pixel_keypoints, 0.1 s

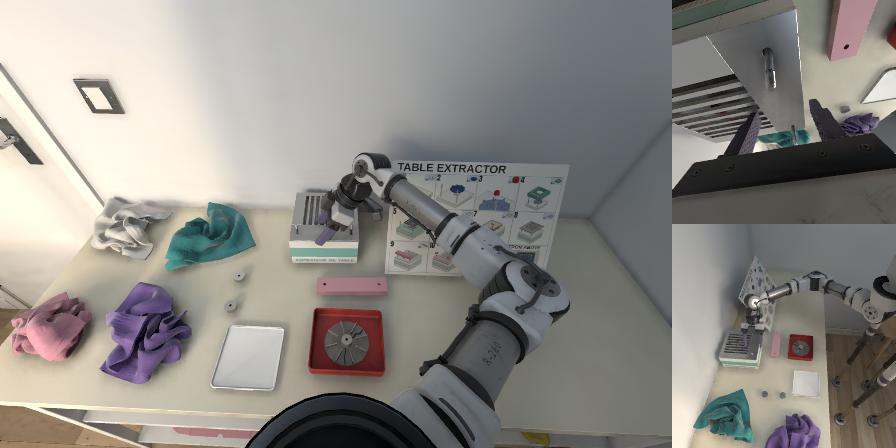R -38 14 778, -51 59 62, -1 72 -69, 68. Base. Head 2 46. Camera 677, 0 -70 -72

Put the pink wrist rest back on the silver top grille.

R509459492 E500500
